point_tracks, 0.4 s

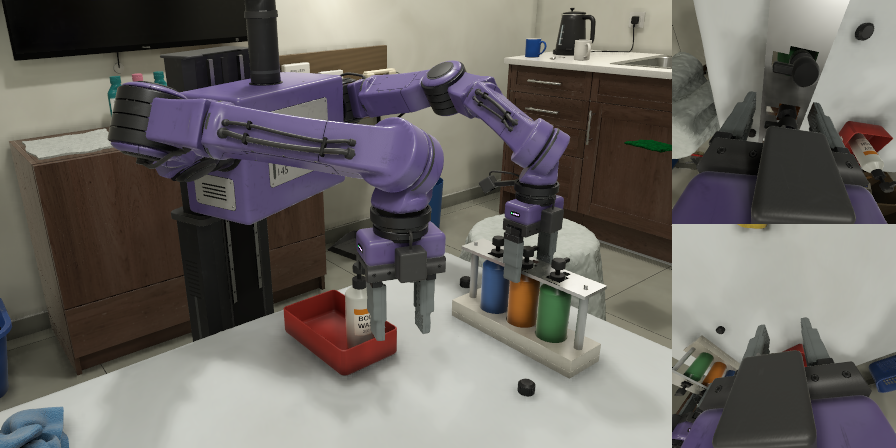R 79 122 753, 4 93 36, -97 12 -20, 47. L 331 73 1051, 3 93 36, -81 23 -54, 76. Base. Camera 594, -3 -93 -36
0: (399.4, 232.0, 0.710)
1: (425.0, 318.4, 0.760)
2: (373.2, 326.5, 0.746)
10: (534.0, 199.5, 1.008)
11: (509.4, 273.3, 1.025)
12: (545.3, 258.3, 1.077)
base: (0.000, 0.000, 0.000)

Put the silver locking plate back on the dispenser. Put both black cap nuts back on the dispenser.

0: (399.5, 231.9, 0.710)
1: (425.0, 318.3, 0.760)
2: (373.3, 326.5, 0.746)
10: (536.4, 170.5, 0.991)
11: (511.3, 246.1, 1.008)
12: (547.7, 232.2, 1.059)
